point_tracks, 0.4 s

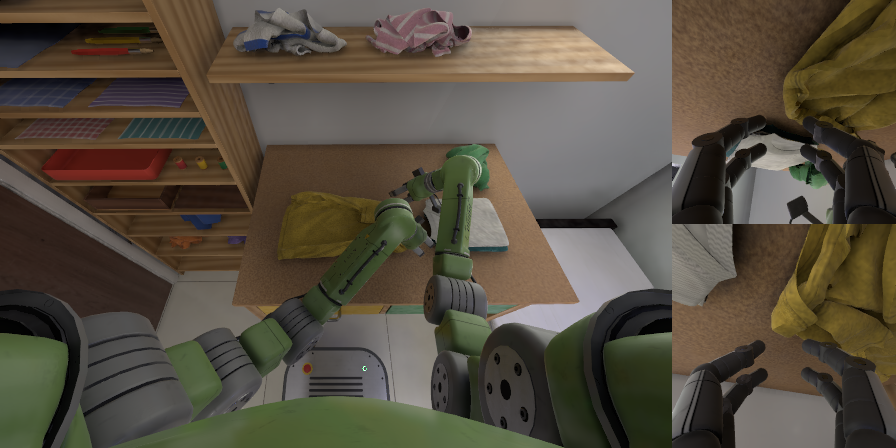R 224 -103 824, -31 9 95, -82 48 -31, 40, tips 18 -28 146, 18 28 147, -18 28 146, -18 -28 147. L 240 40 732, 46 19 87, -55 -71 45, 40, tips 19 28 147, 18 -28 146, -18 -28 146, -18 28 147. Base. Head 0 57. Camera 1508, 0 -54 -84
0: (424.2, 184.3, 0.711)
1: (407.5, 188.8, 0.834)
2: (394.5, 196.7, 0.815)
3: (0.018, -0.028, 0.146)
4: (0.018, 0.028, 0.147)
5: (-0.018, 0.028, 0.146)
6: (-0.018, -0.028, 0.147)
10: (406.2, 229.8, 0.628)
11: (407.8, 229.1, 0.745)
12: (421.6, 243.7, 0.718)
13: (0.019, 0.028, 0.147)
14: (0.018, -0.028, 0.146)
15: (-0.018, -0.028, 0.146)
16: (-0.018, 0.028, 0.147)
base: (0.000, 0.000, 0.000)
head: (-0.001, 1.000)

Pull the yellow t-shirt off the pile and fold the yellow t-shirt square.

0: (427.9, 173.3, 0.683)
1: (410.2, 181.4, 0.807)
2: (397.0, 191.1, 0.785)
3: (0.018, -0.030, 0.146)
4: (0.018, 0.030, 0.147)
5: (-0.018, 0.030, 0.146)
6: (-0.018, -0.030, 0.147)
10: (399.6, 231.3, 0.579)
11: (401.0, 229.1, 0.698)
12: (417.6, 245.5, 0.670)
13: (0.019, 0.031, 0.147)
14: (0.018, -0.030, 0.146)
15: (-0.018, -0.030, 0.146)
16: (-0.018, 0.030, 0.147)
